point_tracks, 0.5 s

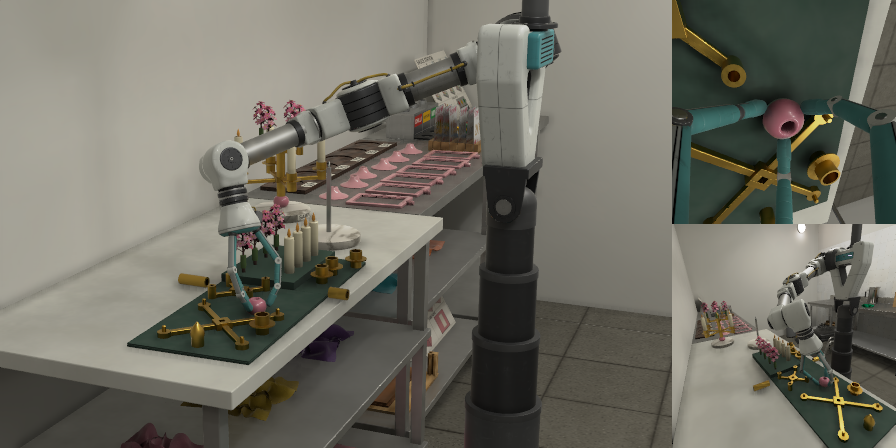R -161 159 2081, 21 98 -2, 56 -14 -81, 39, tips 0 -26 199, 22 13 200, -22 13 200. Base. Camera 728, 0 -97 -26
0: (242.0, 243.7, 2.083)
1: (247.0, 303.5, 2.105)
2: (261.8, 301.3, 2.057)
3: (0.000, -0.026, 0.199)
4: (0.022, 0.013, 0.200)
5: (-0.022, 0.013, 0.200)
base: (0.000, 0.000, 0.000)

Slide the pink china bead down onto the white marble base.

0: (242.0, 240.3, 2.082)
1: (249.1, 299.8, 2.096)
2: (259.4, 298.2, 2.063)
3: (0.000, -0.015, 0.197)
4: (0.006, 0.004, 0.195)
5: (-0.006, 0.004, 0.195)
